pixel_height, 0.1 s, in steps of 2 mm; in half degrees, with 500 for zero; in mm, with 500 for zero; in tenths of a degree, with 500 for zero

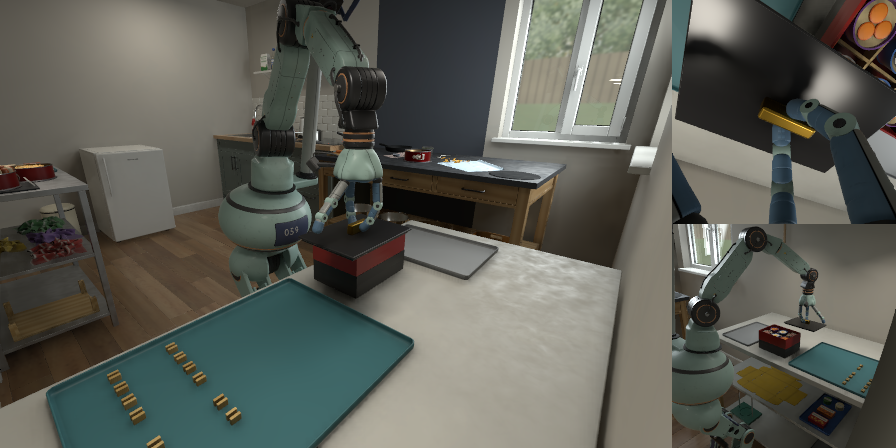R 43 214 627, 0 100 0, 67 0 74, 76, tips 0 -111 126, 12 4 149, -13 4 149. Base. Camera 1194, 0 33 94, 100 0 0

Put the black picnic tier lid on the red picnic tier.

R362215489500500500485t500499500i489498496m510499496 B500500500
